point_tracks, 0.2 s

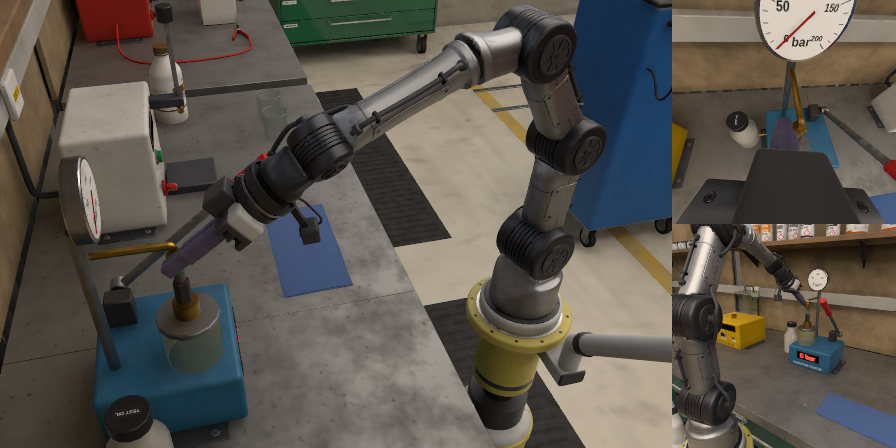R -197 50 749, -75 55 36, -6 -61 79, 0. Camera 781, 0 -79 -61
0: (241.5, 209.3, 0.705)
1: (170.9, 270.1, 0.741)
2: (173.3, 259.2, 0.757)

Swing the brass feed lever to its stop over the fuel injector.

0: (241.2, 207.4, 0.709)
1: (171.0, 268.4, 0.743)
2: (173.3, 257.4, 0.760)
